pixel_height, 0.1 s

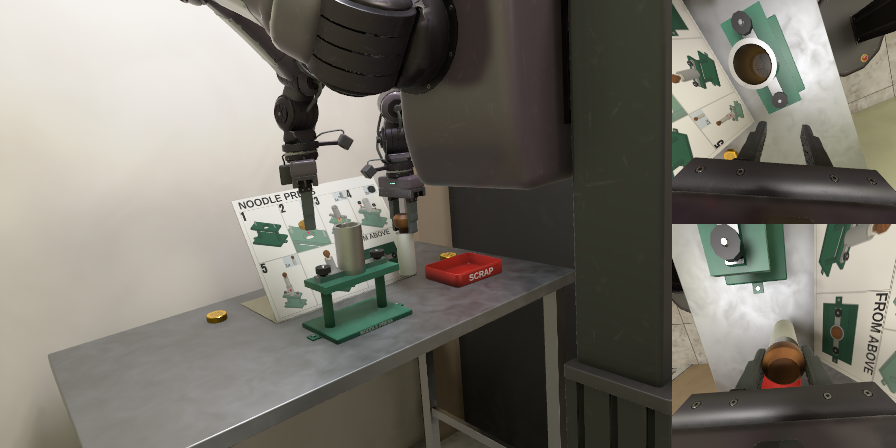R 133 262 1181, 0 100 0, -58 0 82, 45. L -73 185 974, 0 100 0, 9 0 -100, 44. Base. Camera 421, -2 20 98, 99 11 0

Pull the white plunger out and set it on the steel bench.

R404237130500500500485 L317236201500522500500 B500500500
